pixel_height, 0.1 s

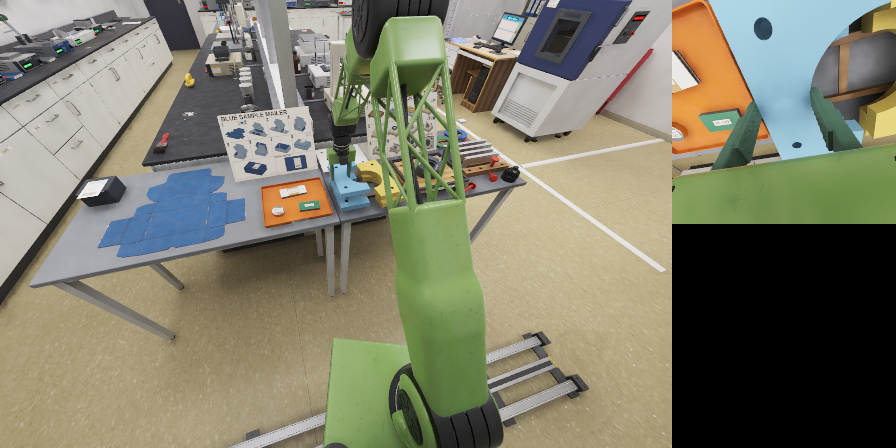R 20 611 813, 0 100 0, 96 0 27, 62. Base. Head 5 49. Camera 704, 0 75 66, 100 0 0

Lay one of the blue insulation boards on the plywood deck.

R346170120499500502490 B500500500
